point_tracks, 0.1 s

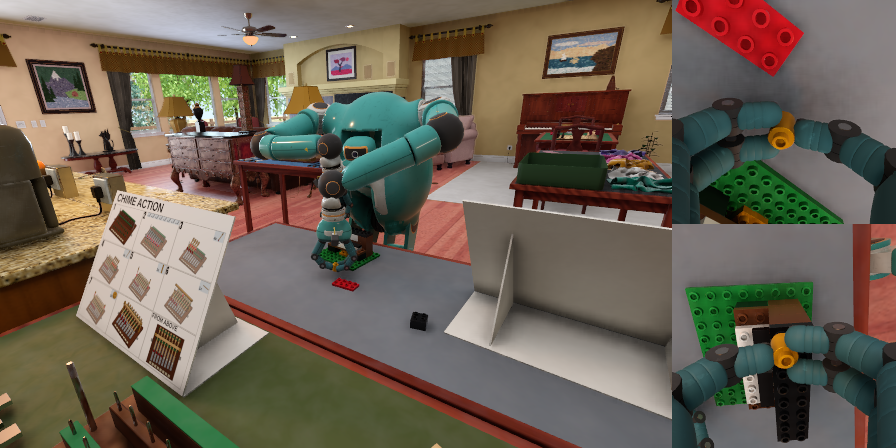R 5 -7 1053, 10 91 40, 66 -36 66, 6, tips 0 -14 129, 12 9 131, -12 9 130. L -2 123 911, 3 94 35, -100 2 2, 6, tips 0 13 129, 12 -10 131, -12 -10 131. Base. Camera 436, -4 -94 -33
0: (332.8, 183.9, 1.005)
1: (334.0, 222.2, 1.045)
2: (339.4, 219.3, 1.061)
3: (0.000, -0.014, 0.129)
4: (0.012, 0.009, 0.131)
5: (-0.012, 0.009, 0.130)
10: (333.0, 227.0, 0.869)
11: (329.6, 268.5, 0.912)
12: (339.1, 268.3, 0.911)
13: (0.000, 0.013, 0.129)
14: (0.012, -0.010, 0.131)
15: (-0.012, -0.010, 0.131)
base: (0.000, 0.000, 0.000)

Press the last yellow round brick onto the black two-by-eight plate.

0: (332.7, 185.1, 1.007)
1: (334.5, 223.0, 1.048)
2: (338.7, 220.7, 1.061)
3: (0.000, -0.008, 0.126)
4: (0.012, 0.005, 0.129)
5: (-0.012, 0.002, 0.126)
10: (333.0, 227.0, 0.869)
11: (330.7, 268.5, 0.912)
12: (338.1, 268.4, 0.911)
13: (0.000, 0.008, 0.128)
14: (0.012, -0.004, 0.127)
15: (-0.012, -0.004, 0.127)
